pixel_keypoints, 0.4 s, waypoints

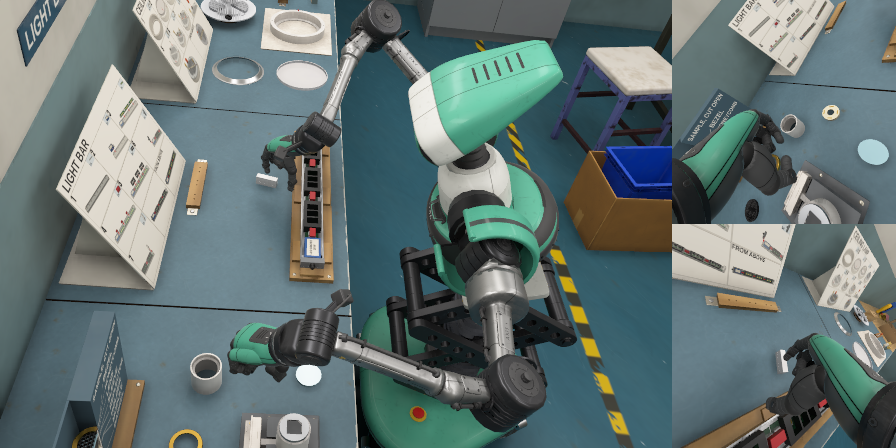R -136 -111 1532, -11 71 70, -72 -54 43, 44, tips 15 6 125, 15 87 126, 6 44 74, -10 41 66, -21 40 59. L -127 240 1074, -12 71 69, 83 45 -32, 11, tips 17 -29 106, 18 -65 108, 7 -44 74, -10 -40 66, -21 -39 59. Base. Camera 1852, 12 -71 -69

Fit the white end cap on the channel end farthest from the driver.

R434356529442419534421411520t501500500i500500500m500500500r500500500l500500500 L426649500432721499415705501t500500500i500500500m500500500r500500500l500500500 B500500500
